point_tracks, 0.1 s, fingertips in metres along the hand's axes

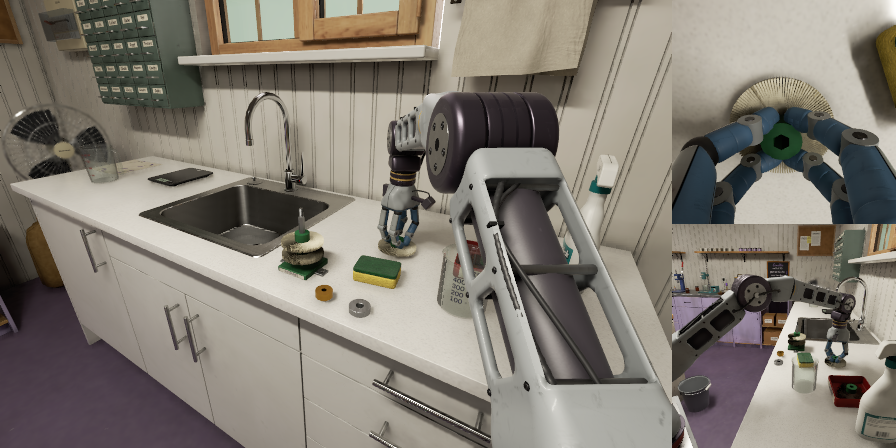R 154 40 824, -1 91 41, -76 26 -59, 3, tips 19 -11 145, 18 8 146, -18 5 145, -18 -9 145. Base. Head -14 24. Camera 407, 0 -91 -41
0: (400.2, 193.6, 0.775)
1: (398.9, 237.5, 0.831)
2: (393.0, 240.2, 0.817)
3 thumb: (0.019, -0.011, 0.145)
4 index: (0.018, 0.008, 0.146)
5 middle: (-0.018, 0.005, 0.145)
6 ring: (-0.018, -0.009, 0.145)
base: (0.000, 0.000, 0.000)
head: (-0.253, 0.423)

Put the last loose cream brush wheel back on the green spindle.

0: (400.9, 182.0, 0.762)
1: (399.2, 227.5, 0.817)
2: (393.8, 229.7, 0.806)
3 thumb: (0.019, -0.002, 0.141)
4 index: (0.018, -0.005, 0.139)
5 middle: (-0.018, -0.009, 0.138)
6 ring: (-0.018, 0.005, 0.139)
head: (-0.250, 0.423)
